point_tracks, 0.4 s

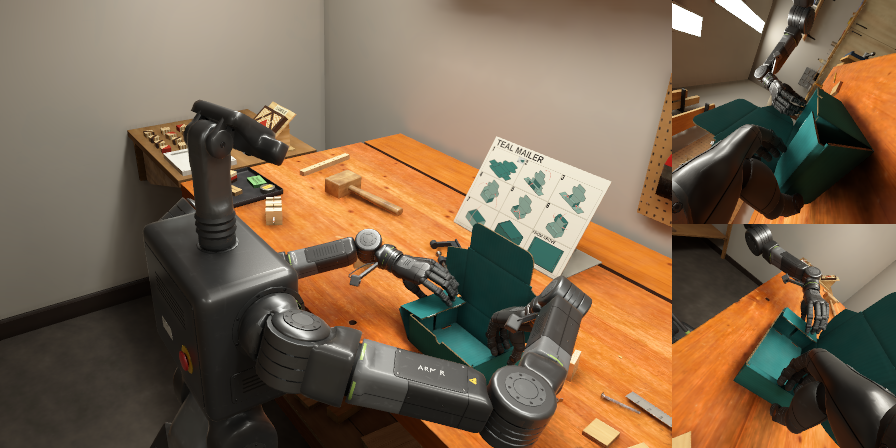R 347 271 1292, 0 88 47, -48 -42 77, 27, tips 15 26 124, 21 68 125, 4 68 125, -13 68 122, -27 70 109. L 248 187 1500, 67 73 14, -41 21 89, 62, tips 15 -8 124, 20 -85 125, 4 -85 125, -12 -86 122, -28 -88 109. Base. Camera 934, 0 -89 -46
0: (511.0, 306.3, 1.235)
1: (510.9, 360.4, 1.274)
2: (495.2, 347.3, 1.310)
3: (0.015, 0.026, 0.124)
4: (0.021, 0.068, 0.125)
5: (0.004, 0.068, 0.125)
6: (-0.013, 0.068, 0.122)
7: (-0.027, 0.070, 0.109)
10: (405.5, 264.8, 1.482)
11: (428.8, 302.2, 1.536)
12: (448.0, 299.0, 1.463)
13: (0.015, -0.008, 0.124)
14: (0.020, -0.085, 0.125)
15: (0.004, -0.085, 0.125)
16: (-0.012, -0.086, 0.122)
17: (-0.028, -0.088, 0.109)
base: (0.000, 0.000, 0.000)

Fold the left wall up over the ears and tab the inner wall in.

0: (509.9, 309.9, 1.240)
1: (511.0, 364.6, 1.275)
2: (494.2, 350.8, 1.314)
4: (0.022, 0.074, 0.127)
5: (0.004, 0.068, 0.126)
6: (-0.013, 0.067, 0.122)
7: (-0.027, 0.069, 0.109)
10: (413.9, 266.2, 1.452)
11: (435.2, 302.9, 1.514)
12: (455.6, 302.6, 1.441)
14: (0.021, -0.086, 0.125)
16: (-0.012, -0.085, 0.122)
